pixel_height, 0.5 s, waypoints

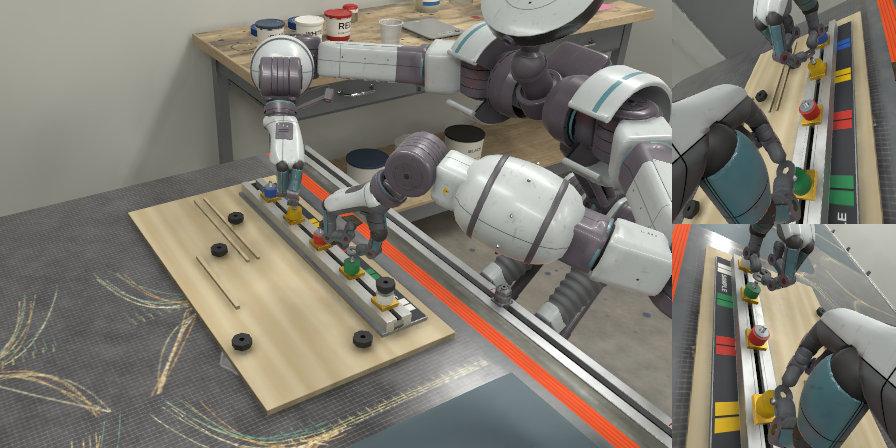R -84 717 1282, 0 100 -5, 2 -5 -100, 7, tips 24 38 133, 27 74 136, 9 55 78. L 31 716 1091, -4 100 2, 87 4 -49, 6, tips 24 -37 134, 27 -73 136, 9 -55 84. Base. Camera 806, 0 52 86, 100 -1 0

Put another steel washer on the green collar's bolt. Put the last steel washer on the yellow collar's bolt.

R291206075500500500493t501506498i501495498m500500500 L348258076500500500494t500497498i500503498m500500499
